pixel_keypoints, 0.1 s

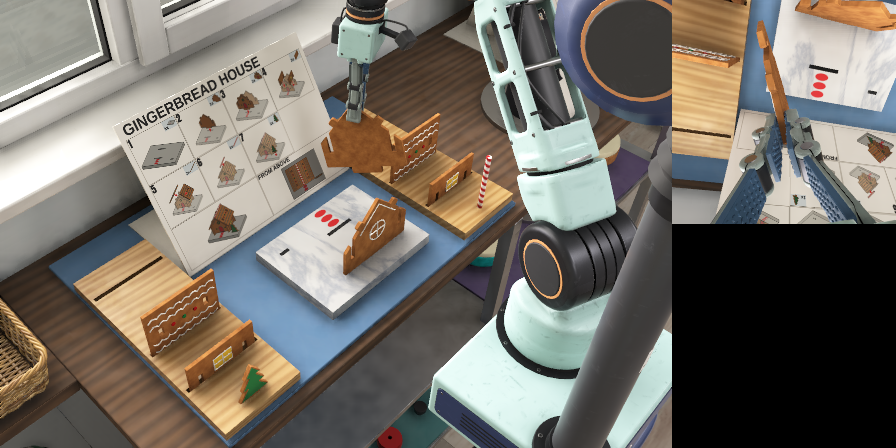R 35 -206 1357, -7 75 66, -30 62 -73, 6. Base. Camera 1052, 0 -70 -71

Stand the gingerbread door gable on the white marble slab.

R522261495513348491514357493 B500500500
